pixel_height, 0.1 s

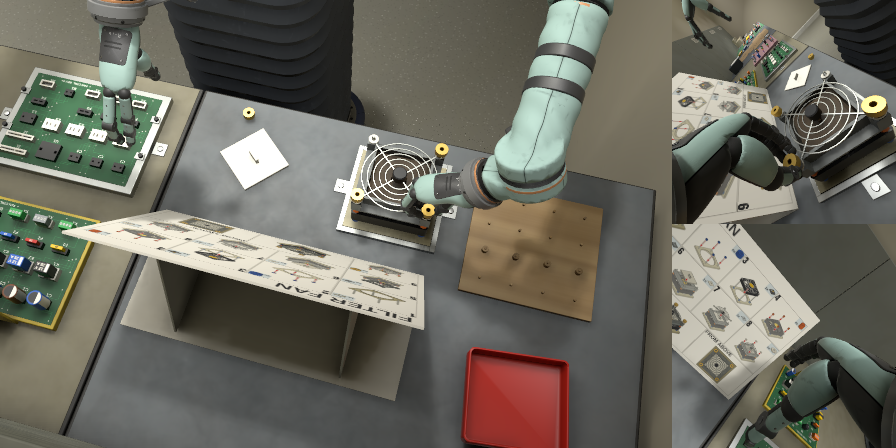R -251 688 459, 0 100 0, -25 0 -97, 81, tips 13 -10 103, 18 89 104, 3 90 105. L 131 833 379, 1 100 1, 100 -1 -9, 13, tips 12 -26 104, 20 -52 105, 5 -52 105. Base. Camera 933, 0 92 39, 100 0 0

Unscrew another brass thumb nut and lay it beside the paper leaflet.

R139105245 L429208101499444500488t501487496i499505498m500506498 B500500500
